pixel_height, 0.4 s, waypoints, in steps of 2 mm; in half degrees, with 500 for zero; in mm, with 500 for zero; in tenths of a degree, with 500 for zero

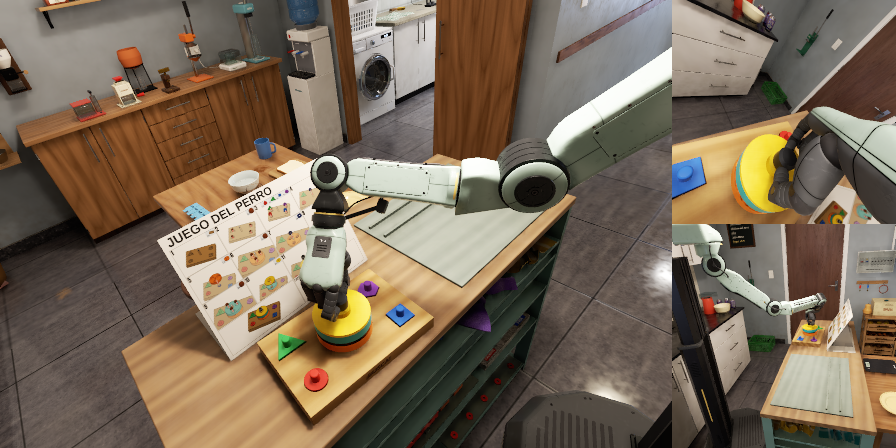R -74 577 503, 0 100 0, -30 0 -95, 14, tips 23 33 128, 23 79 130, 8 54 76, -13 52 68. Base. Camera 1590, -8 59 80, 99 13 0

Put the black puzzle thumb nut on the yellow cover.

R338304506501554500486t500504498i501492497m500499501r500499500 B500500500
